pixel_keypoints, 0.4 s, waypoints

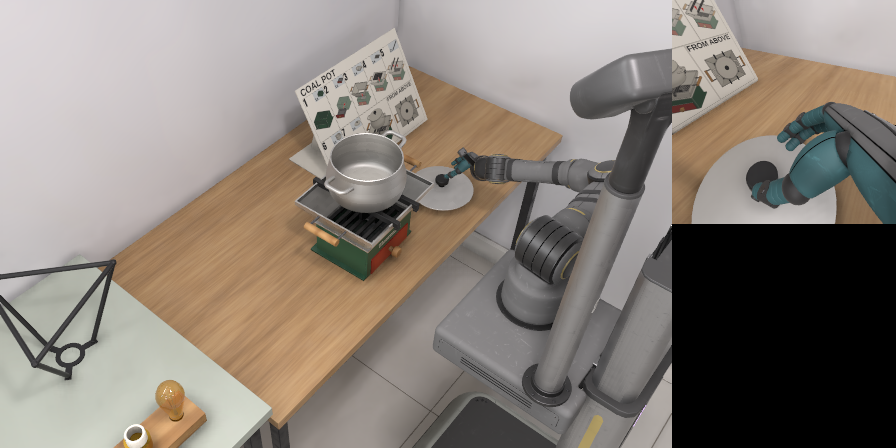R 315 -147 1961, -66 30 69, 46 -56 68, 49, tips 13 9 105, 18 70 106, 3 70 105. Base. Camera 1396, 0 -69 -72

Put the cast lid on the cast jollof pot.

R639411520t500501500i500500500m500500500 B500500500
